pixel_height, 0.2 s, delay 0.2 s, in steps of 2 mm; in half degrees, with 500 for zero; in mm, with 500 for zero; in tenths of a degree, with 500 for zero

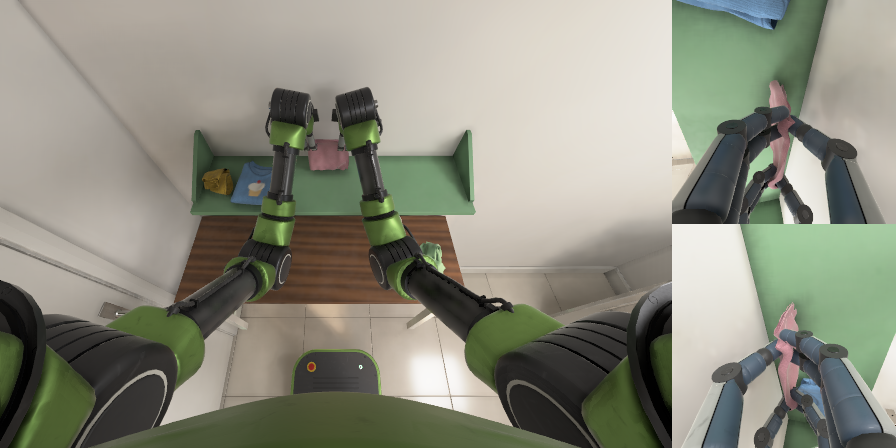R 25 525 609, -9 96 25, -5 25 -97, 0, tips 0 -7 145, 12 4 148, -12 6 147. L -77 525 610, 9 96 25, -5 -24 97, 0, tips 0 8 146, 12 -3 146, -12 -4 147. Base. Camera 1831, 0 85 52, 100 0 0

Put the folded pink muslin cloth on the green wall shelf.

R343155643505500500500t500524486i500479489m500480490 L310155642506500500501t500476486i500516491m500521489 B500500500
